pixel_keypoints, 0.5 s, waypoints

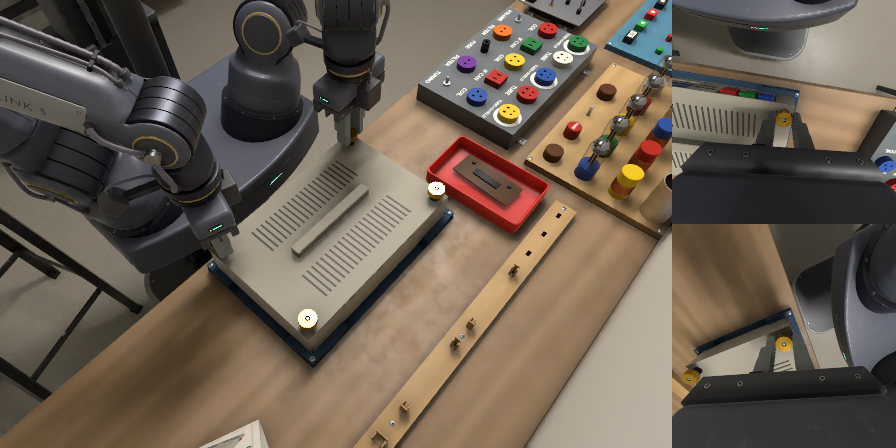R -161 22 659, 3 54 84, -49 -72 49, 24. L 23 -148 762, 3 55 84, 62 -67 41, 22. Base. Camera 639, -3 -55 -84

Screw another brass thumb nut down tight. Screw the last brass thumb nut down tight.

R359443499387548492380497506 L512269500526347501499373499 B500500500
